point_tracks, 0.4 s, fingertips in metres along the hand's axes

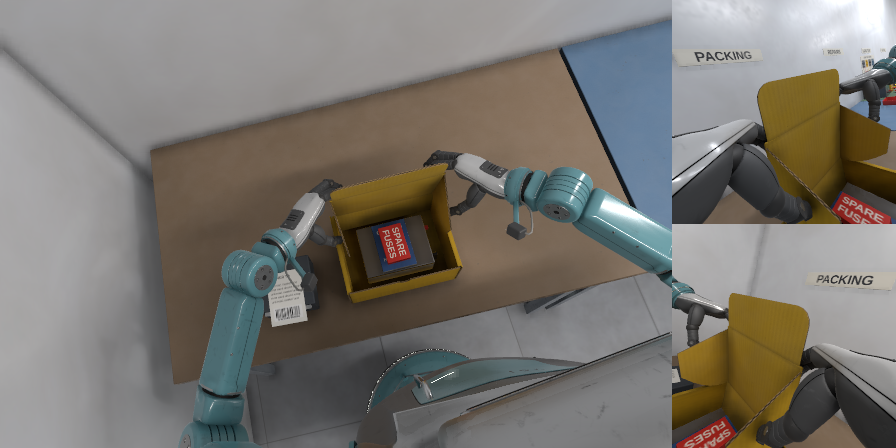R 194 -60 918, -50 33 80, -58 -81 -3, 70, tips 14 4 124, 21 89 125, 4 90 125. L 8 -13 923, 62 5 78, -13 99 4, 71, tips 14 -4 125, 21 -89 125, 4 -90 125. Base. Camera 1096, -10 -32 -94
0: (486.1, 163.9, 0.822)
1: (452.3, 210.6, 0.919)
2: (424.7, 171.4, 0.917)
3 thumb: (0.014, 0.004, 0.124)
4 index: (0.021, 0.089, 0.125)
5 middle: (0.004, 0.090, 0.125)
10: (295.8, 211.8, 0.829)
11: (336.4, 239.7, 0.925)
12: (342.7, 192.1, 0.921)
13 thumb: (0.014, -0.004, 0.125)
14 index: (0.021, -0.089, 0.125)
15 middle: (0.004, -0.090, 0.125)
base: (0.000, 0.000, 0.000)

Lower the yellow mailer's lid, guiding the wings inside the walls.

0: (488.8, 197.1, 0.849)
1: (455.2, 238.6, 0.946)
2: (429.2, 201.5, 0.944)
3 thumb: (0.016, 0.006, 0.125)
4 index: (0.021, 0.087, 0.125)
5 middle: (0.004, 0.089, 0.125)
10: (305.5, 243.1, 0.855)
11: (344.1, 266.9, 0.950)
12: (350.2, 221.1, 0.946)
13 thumb: (0.016, -0.004, 0.125)
15 middle: (0.004, -0.089, 0.125)
